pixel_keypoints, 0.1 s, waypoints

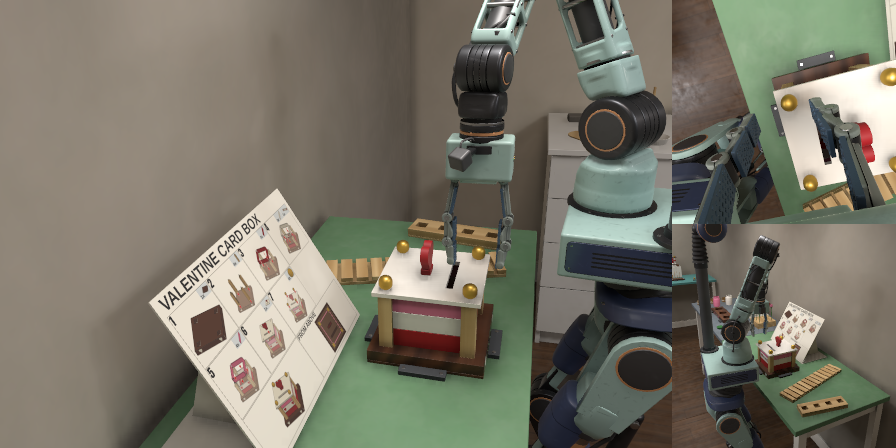R 220 44 930, 3 94 33, -95 -7 30, 61. Base. Camera 1464, -6 -91 -40

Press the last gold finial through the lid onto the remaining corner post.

R648404490680521481609513490 B500500500
